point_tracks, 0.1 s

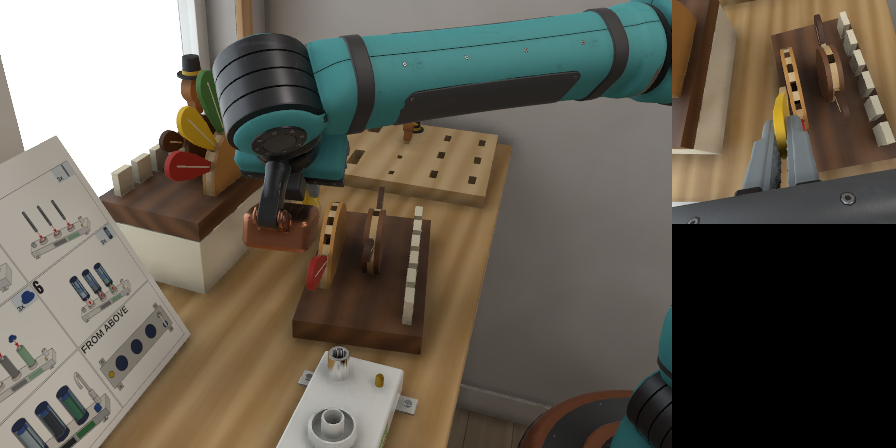R -35 -46 737, 10 28 95, 98 11 -14, 7. Base. Camera 554, 3 -86 -51
0: (288.5, 144.4, 0.623)
1: (294.7, 183.8, 0.739)
2: (316.9, 186.1, 0.736)
base: (0.000, 0.000, 0.000)

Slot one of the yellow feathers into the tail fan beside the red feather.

0: (294.7, 176.8, 0.610)
1: (303.4, 210.3, 0.726)
2: (320.2, 212.2, 0.723)
